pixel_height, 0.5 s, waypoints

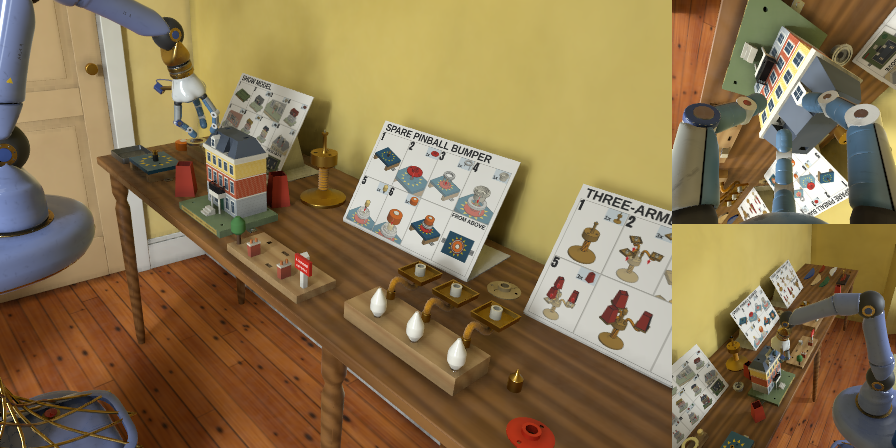R -332 447 1444, 23 96 18, 75 -29 60, 40, tips 0 -27 146, 24 14 147, -25 15 147. Base. Camera 701, 2 44 90, 100 -4 0

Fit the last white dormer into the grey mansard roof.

R237161214501501500497t500501501i499499500m502499500
